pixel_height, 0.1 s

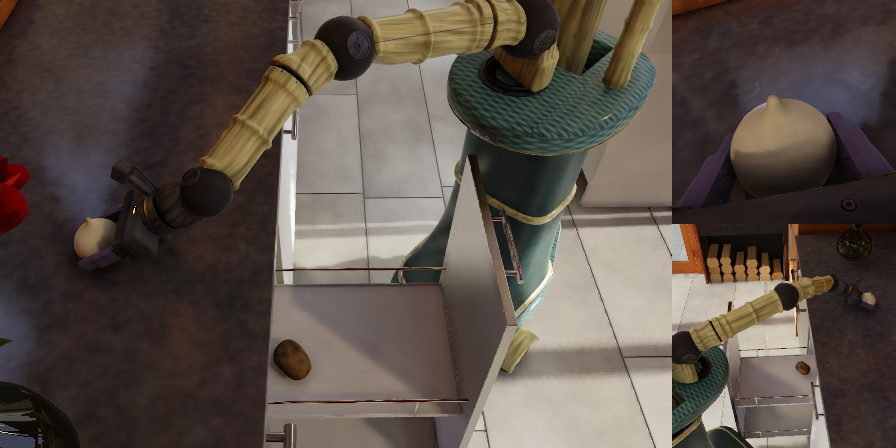R -376 769 639, -86 50 -3, -3 0 100, 73. Camera 1218, 1 75 66, 100 -1 0

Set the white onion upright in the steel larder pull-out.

R098231474500498500495
